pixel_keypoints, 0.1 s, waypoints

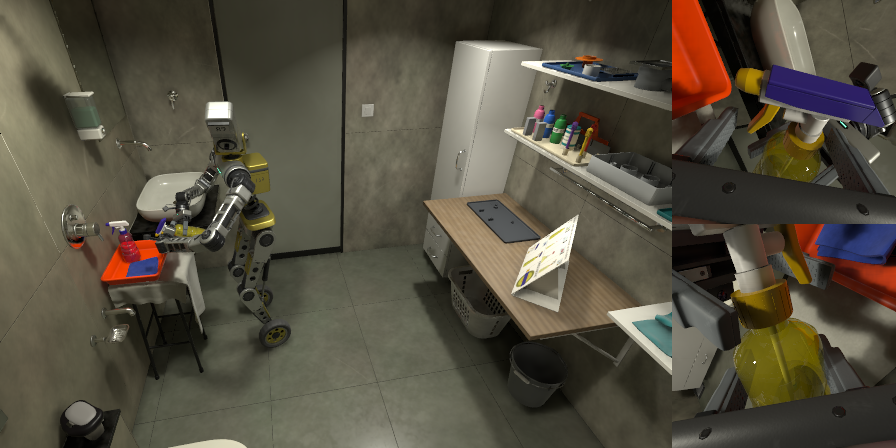R -807 56 1953, 9 95 -29, -76 25 60, 60. L -856 37 1920, -28 -30 91, 46 -88 -15, 90. Base. Camera 2003, 0 -84 -54

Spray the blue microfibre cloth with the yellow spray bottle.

R346482501349512503343516498 L331521499 B500500500
